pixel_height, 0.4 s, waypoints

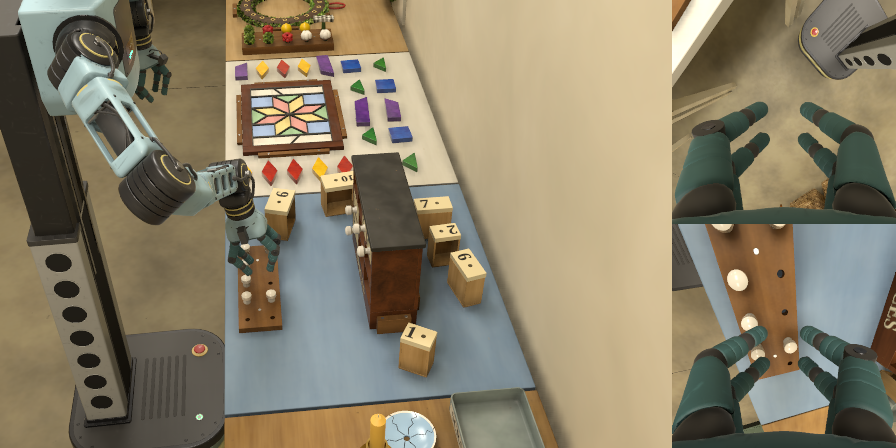R -165 1124 1225, 21 98 -5, 98 -21 1, 31, tips 19 -24 131, 19 24 131, -19 23 131, -19 -23 131. L -498 1079 1854, 8 99 -6, -62 0 -78, 30, tips 19 23 131, 19 -23 131, -19 -23 131, -19 23 131. Base. Camera 1215, 0 64 77, 100 0 0

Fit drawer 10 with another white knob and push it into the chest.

R244270073471492522501t500500500i500500500m500500500r500500500 L152091135500500500501t500500500i500500500m500500500r500500500
